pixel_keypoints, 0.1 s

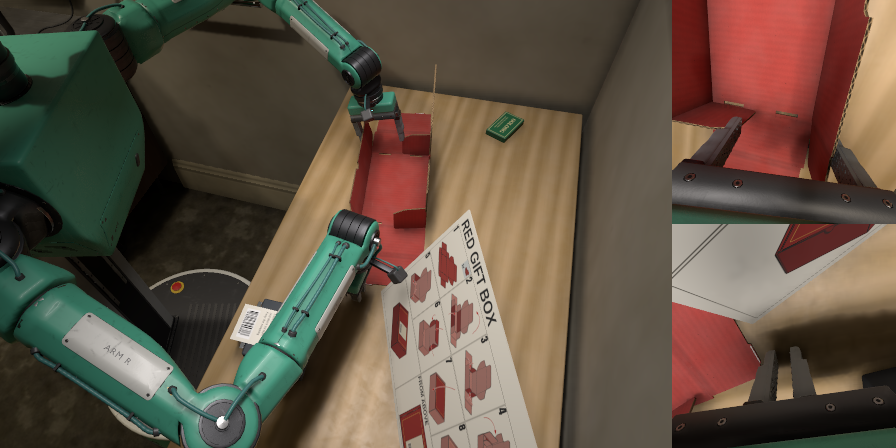R 47 142 991, 8 60 79, -39 75 -53, 15. L 117 -224 1212, 30 61 74, -93 0 37, 92. Base. Camera 905, -8 -60 -80

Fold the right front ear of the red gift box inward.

R544548479545585482541606481 L533314502525372500564368504 B500500500
